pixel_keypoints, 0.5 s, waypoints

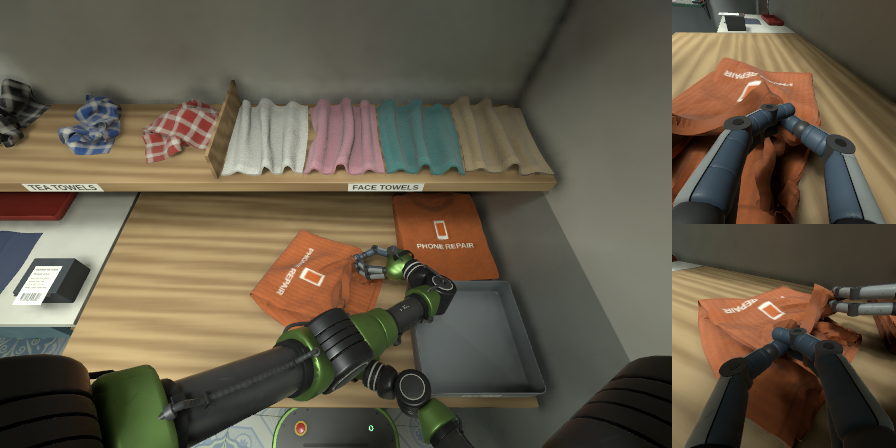R 16 242 784, -35 -60 72, 91 -41 9, 0, tips 0 -1 144, 12 -4 144, -12 9 146. L 65 102 878, -89 -6 45, 33 -76 56, 0, tips 0 4 143, 12 3 144, -12 -9 145. Base. Head 0 54. Camera 864, 0 -58 -81

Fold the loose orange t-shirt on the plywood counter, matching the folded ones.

R524704501500644501510637501t500529478i500481487m500472485 L564562501524548499522556500t500474482i500520487m500523487 B500500500 E500500
